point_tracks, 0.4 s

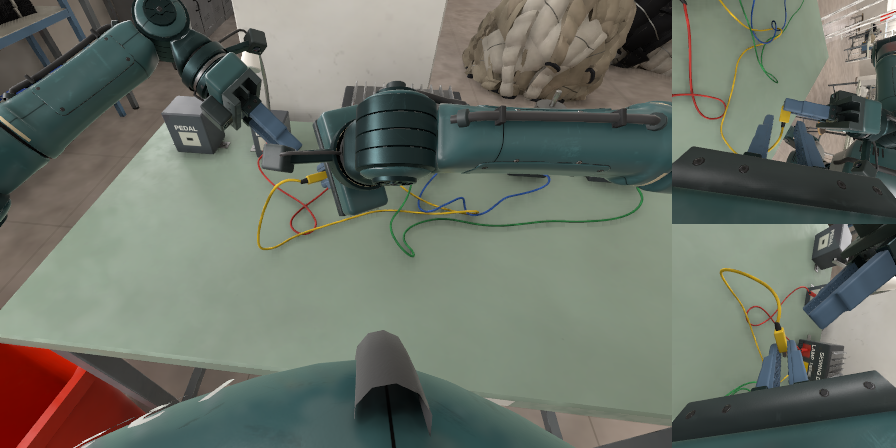R -11 -70 457, -28 -1 96, -28 -95 -9, 11. L -65 -106 450, 71 67 22, 28 2 -96, 30. Base. Head 7 48. Camera 1273, 0 -67 -74
0: (356.0, 158.2, 0.341)
1: (330.0, 184.1, 0.458)
2: (323.7, 162.9, 0.455)
10: (219.5, 80.9, 0.424)
11: (290.5, 142.7, 0.426)
12: (285.7, 150.3, 0.474)
base: (0.000, 0.000, 0.000)
head: (0.122, 0.839)

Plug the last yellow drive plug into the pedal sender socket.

0: (356.0, 158.4, 0.341)
1: (328.9, 180.5, 0.457)
2: (324.9, 166.7, 0.456)
10: (223.7, 86.1, 0.425)
11: (294.8, 147.7, 0.427)
12: (289.4, 154.8, 0.475)
